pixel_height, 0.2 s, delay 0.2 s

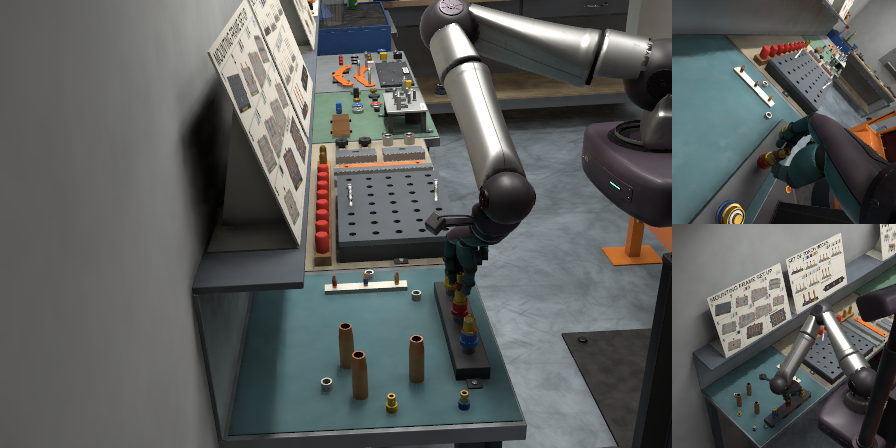R 181 646 1050, -1 100 1, -25 -1 97, 22, tips 15 28 124, 24 66 126, 6 65 126, -10 40 64, -22 39 59. Base. Camera 753, -3 45 89, 100 6 0

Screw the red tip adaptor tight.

R461280108500388500499t500500500i500500500m500500500r500500502l500500501 B500500500
